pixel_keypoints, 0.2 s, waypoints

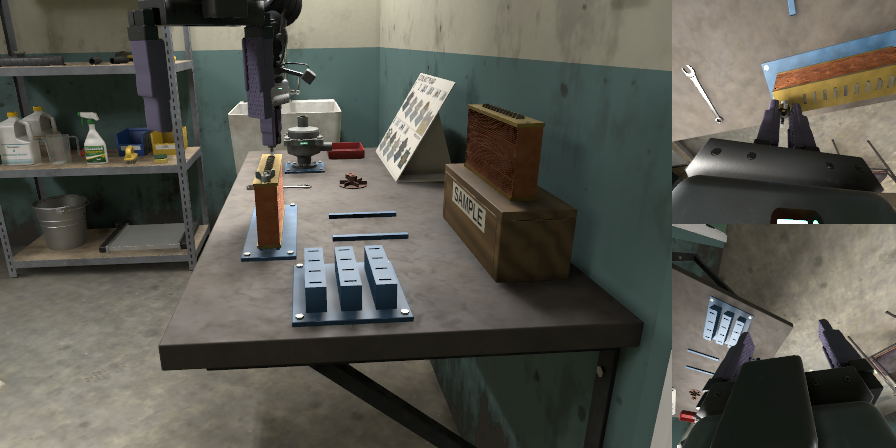R -113 -104 488, 2 95 33, -73 23 -64, 94. L -140 -185 1163, 2 94 33, -34 31 -89, 17. Base. Camera 374, -2 -95 -33

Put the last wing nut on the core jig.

R363127500 L432295503434380509438377496 B500500500
